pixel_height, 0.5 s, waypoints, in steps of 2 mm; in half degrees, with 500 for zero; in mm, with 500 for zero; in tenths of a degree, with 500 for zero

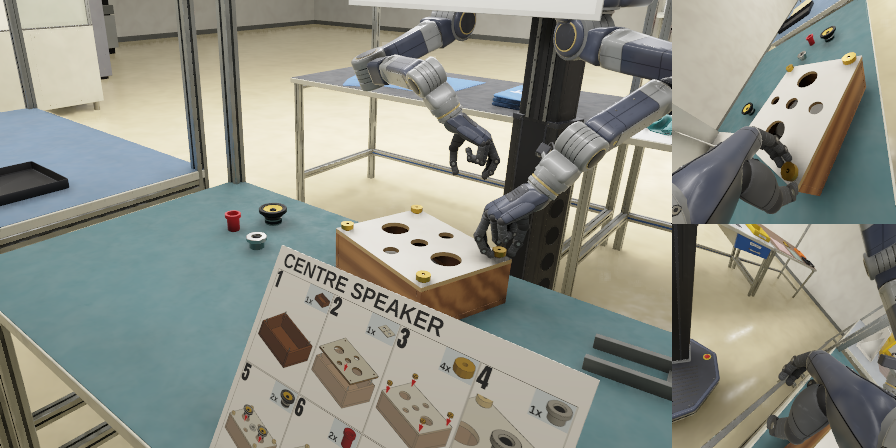R 311 430 1273, 0 100 0, 97 0 -26, 50, tips 14 14 124, 23 79 125, 6 80 125, -10 40 66, -22 39 59. L 317 496 1001, 1 100 0, 100 -1 0, 28, tips 15 -25 124, 24 -69 126, 7 -67 124, -10 -43 56, -22 -41 52. Base. Camera 1433, 0 41 91, 100 -1 0

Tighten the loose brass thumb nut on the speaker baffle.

R469170501499500500501t500500500i500500500m500500500r500500500l500500500 L499248468500451500499t500499500i500500499m500500500r500502508l501502507 B501500500
